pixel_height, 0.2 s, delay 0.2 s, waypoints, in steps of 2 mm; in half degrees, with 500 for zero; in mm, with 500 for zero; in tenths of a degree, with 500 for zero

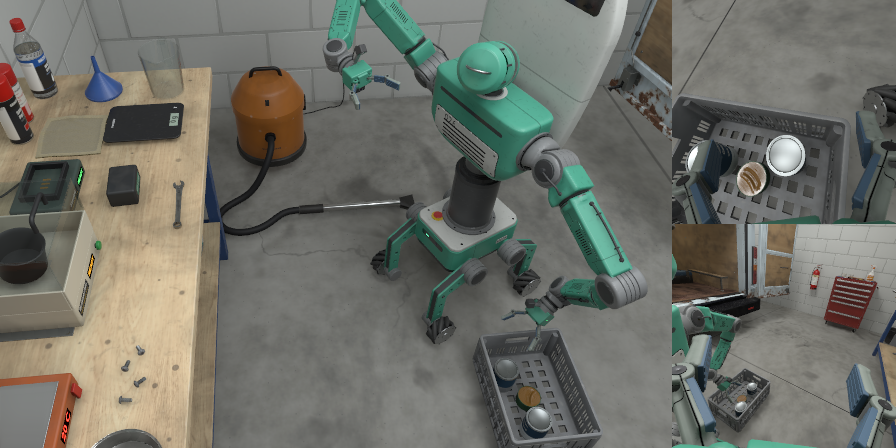R 124 969 1365, 55 9 -83, -83 9 -54, 116. L 607 1706 1063, -66 66 -36, -47 0 88, 116. Base. Camera 1998, 0 74 68, 100 0 0

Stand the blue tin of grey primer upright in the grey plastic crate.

done
